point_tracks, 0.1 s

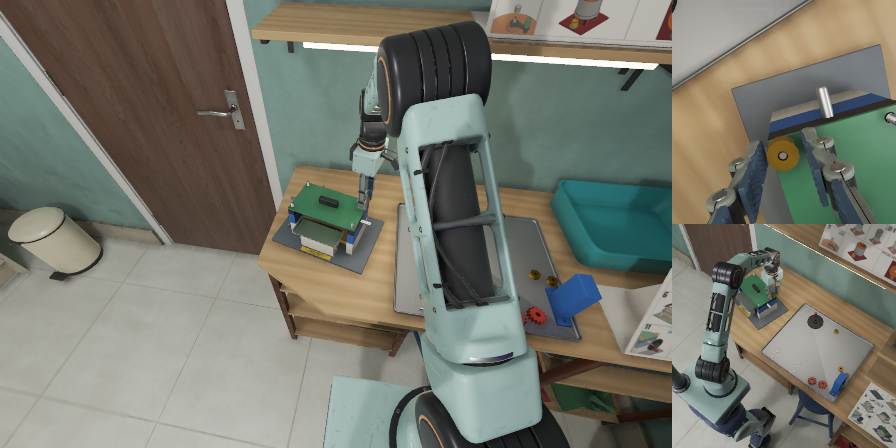R 86 -75 822, 0 65 76, -43 69 -59, 35. Base. Camera 737, 0 -64 -77
0: (368.3, 164.0, 0.731)
1: (367.9, 191.4, 0.838)
2: (361.0, 203.3, 0.806)
base: (0.000, 0.000, 0.000)

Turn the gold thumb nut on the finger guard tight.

0: (368.2, 163.8, 0.731)
1: (363.9, 190.4, 0.841)
2: (364.8, 203.7, 0.805)
